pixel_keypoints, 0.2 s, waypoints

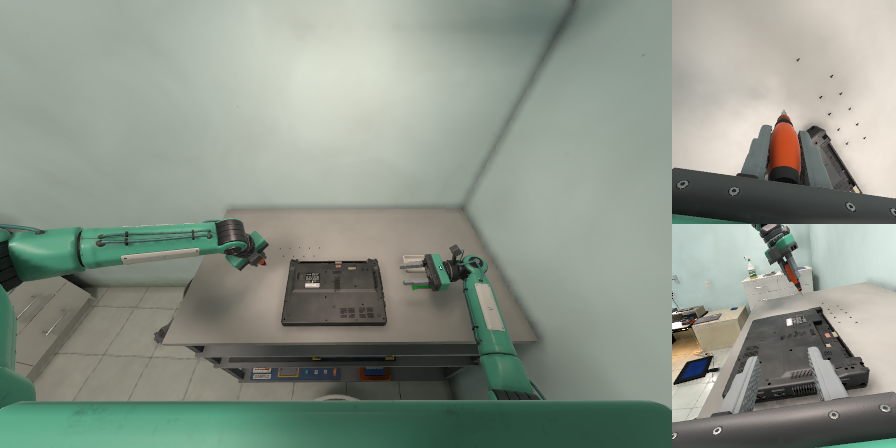R 227 164 732, -99 9 8, -1 -72 69, 50. L -259 119 752, 3 42 91, 68 -67 29, 26. Base. Head 0 46. Camera 759, 0 -69 -72

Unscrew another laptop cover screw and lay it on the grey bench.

R605569500570587500566560500 L414539478430558468424561482 B500500500
